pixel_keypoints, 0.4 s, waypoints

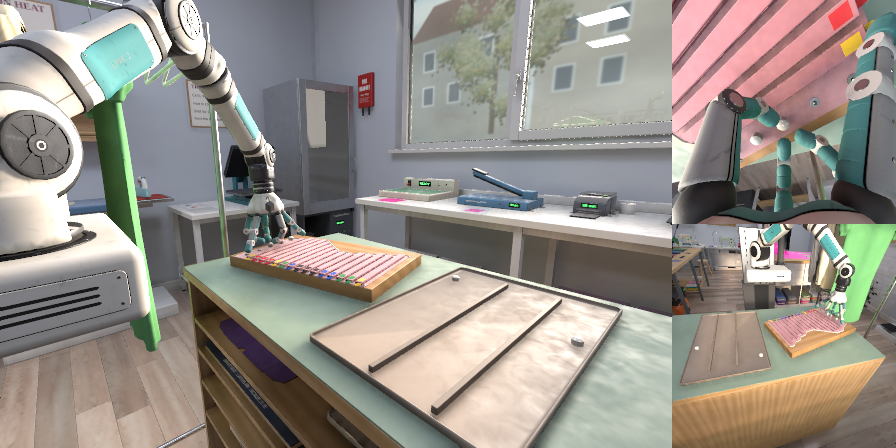R -196 57 980, 8 98 17, -82 -3 58, 27, tips 0 -22 133, 110 -36 132, 12 18 132, -12 17 133, -109 -35 133. Base. Camera 299, -2 -98 -21

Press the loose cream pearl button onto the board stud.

R426465506436527508423523512t500500500i503499497m500500500r500500500l498499498 B500500500
